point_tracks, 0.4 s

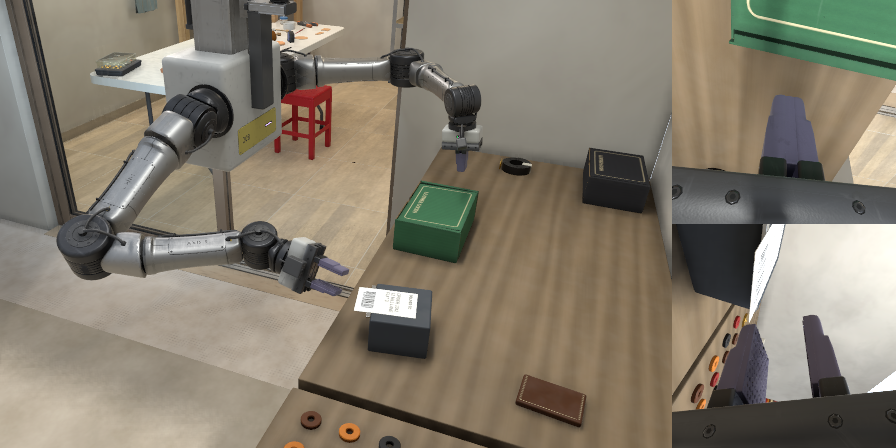R 1 107 1091, 87 37 -31, 34 -93 -14, 30. L 332 -155 1523, 9 89 45, -92 -10 38, 0. Base. Camera 739, 3 -87 -49
0: (281.8, 254.9, 1.129)
1: (331.1, 291.6, 1.095)
2: (340.2, 267.3, 1.088)
10: (461.3, 119.9, 1.469)
11: (457.3, 163.9, 1.527)
12: (464.9, 164.3, 1.519)
base: (0.000, 0.000, 0.000)

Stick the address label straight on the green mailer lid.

0: (278.1, 269.7, 1.126)
1: (333.7, 298.7, 1.107)
2: (338.5, 274.9, 1.092)
10: (461.3, 119.9, 1.469)
11: (457.3, 163.9, 1.527)
12: (465.0, 164.3, 1.519)
